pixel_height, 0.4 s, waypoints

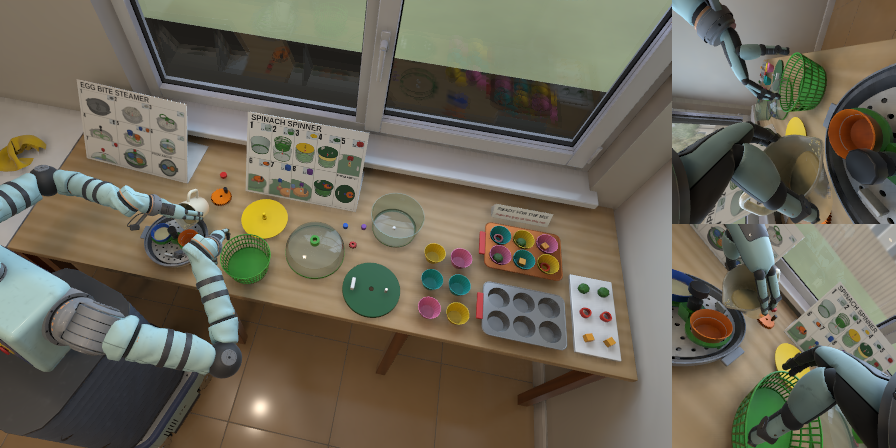R -324 1223 629, 0 100 -1, 19 1 98, 78, tips 13 -6 104, 18 84 106, 3 85 105. L -446 1217 754, 17 85 49, -97 7 23, 79, tips 12 7 104, 19 -86 105, 4 -82 106. Base. Camera 1354, 3 86 51, 100 -3 0

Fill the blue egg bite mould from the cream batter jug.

R219249131500500500499t500500500m500500500 L186215132508499497485t499460500i499530503m499521498 B500500500
